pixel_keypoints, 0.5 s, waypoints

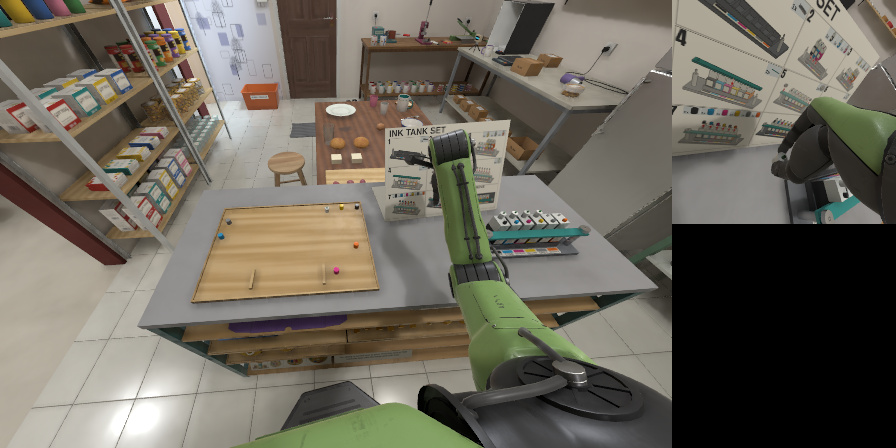R 305 -78 672, 11 76 64, 53 -59 60, 4, tips 15 32 125, 16 59 125, 7 44 69, -10 41 61. Base. Camera 584, 0 -66 -75

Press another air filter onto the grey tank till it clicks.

R671389460652451469655448456t501507498i501493498m500500498r500501497 B500500500
